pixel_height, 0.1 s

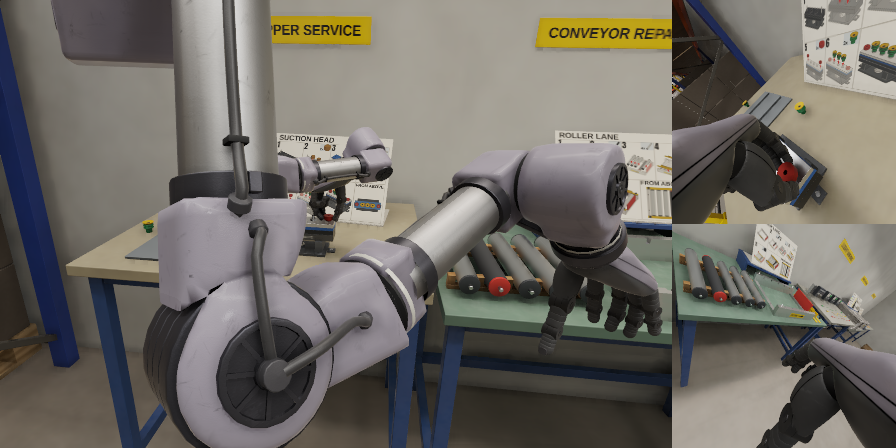R 299 278 418, 0 100 0, 87 0 50, 96, tips 15 -12 123, 26 105 124, 5 106 125, -16 106 122, -40 102 103. L -12 340 1034, 0 100 0, 89 0 -45, 22, tips 15 -27 125, 22 -64 126, 5 -64 125, -11 -40 66, -27 -37 59. Base. Camera 444, 1 33 94, 100 -2 0

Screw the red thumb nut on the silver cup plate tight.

R576330167t500500500i500500500m500500500r500500500l500500500 L328214105500506500484t502484495i499510497m500505497r500500498l500500498 B500500500
